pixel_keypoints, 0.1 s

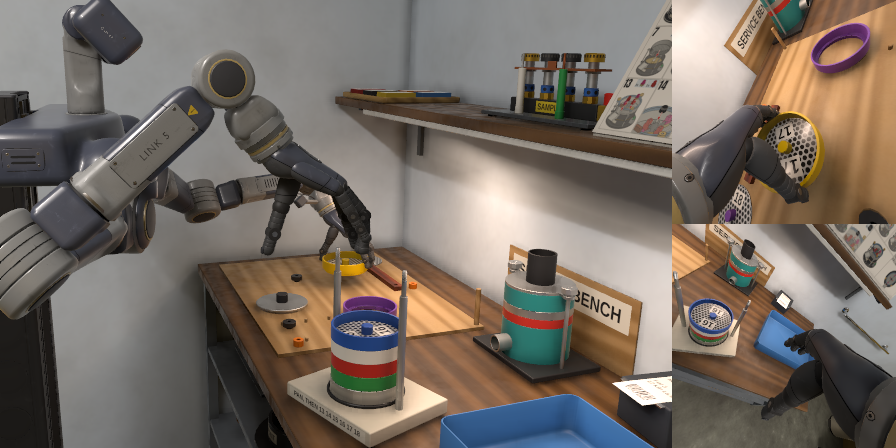R -29 26 879, -2 97 24, 97 -4 24, 96, tips 15 -12 123, 21 106 124, 4 106 125, -13 107 122, -28 104 102. L 23 100 1794, -1 97 24, -89 -12 45, 96, tips 16 19 119, 21 -116 119, 4 -114 121, -13 -111 120, -28 -104 102. Base. Camera 589, 2 -97 -24

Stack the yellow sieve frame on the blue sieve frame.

R478390500432531500519525500t500500500 L512482473493544476531555471t497482504i499517506m501509502r501506502l500500500 B500500500
